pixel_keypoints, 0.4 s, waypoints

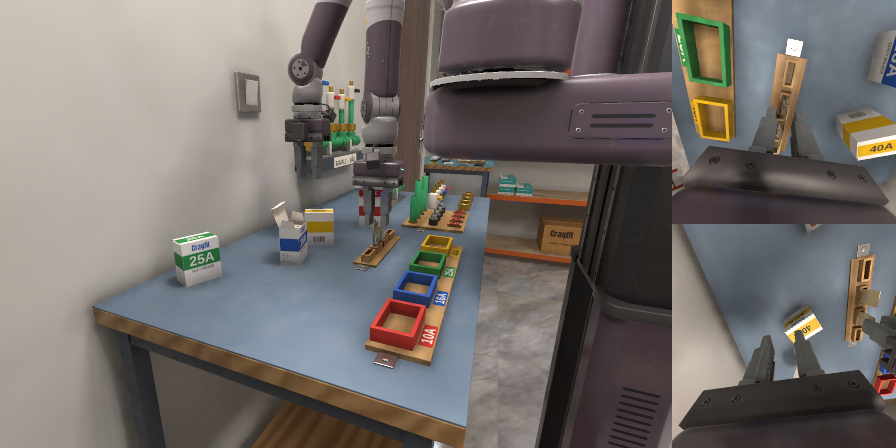R -63 -120 818, 1 96 27, 91 10 -40, 30. L 87 -9 733, 0 96 27, -91 -11 40, 24. Base. Camera 1121, 0 -96 -28

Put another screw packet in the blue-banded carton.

R471344500 L541409500530492501550495501 B500500500
